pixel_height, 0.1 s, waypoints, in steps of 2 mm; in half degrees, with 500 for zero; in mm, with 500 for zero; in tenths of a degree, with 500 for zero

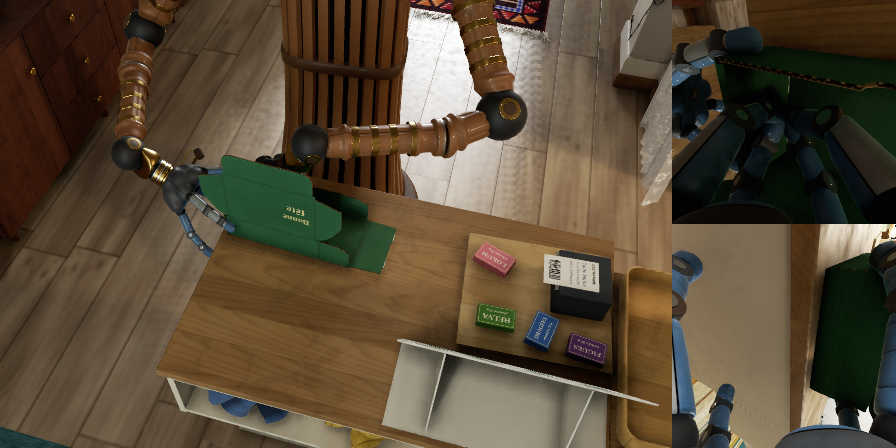R -246 1293 1050, 83 49 -26, 12 -61 -78, 195, tips 0 -110 179, 115 -5 176, -3 113 177, -110 0 179. L -178 1233 1035, -47 87 15, 80 35 49, 0, tips 0 9 180, 11 1 180, 1 -9 180, -10 0 180. Base. Camera 2119, 1 78 62, 100 -1 0

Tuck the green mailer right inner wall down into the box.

R231215412500500501492t500500500i446538505m537449505r499500500 L250201443t500496497i495498497m501506496r507500496 B500500500
